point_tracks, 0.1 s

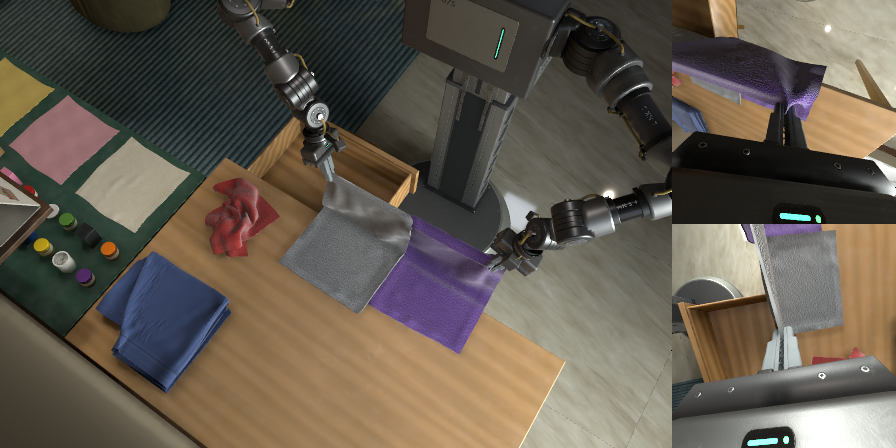R -17 -130 1715, 22 71 67, -54 66 -52, 3. L 388 102 1589, -36 38 85, 76 64 4, 4. Base. Camera 2482, -3 -45 -89
0: (317.8, 138.1, 1.635)
1: (330.8, 171.5, 1.721)
2: (326.2, 176.8, 1.710)
10: (522.0, 247.2, 1.487)
11: (496.0, 267.4, 1.590)
12: (488.7, 261.1, 1.589)
base: (0.000, 0.000, 0.000)

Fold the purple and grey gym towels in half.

0: (317.2, 137.9, 1.636)
1: (329.9, 171.5, 1.722)
2: (325.8, 176.2, 1.711)
10: (522.9, 247.6, 1.486)
11: (497.0, 267.7, 1.588)
12: (489.9, 261.8, 1.587)
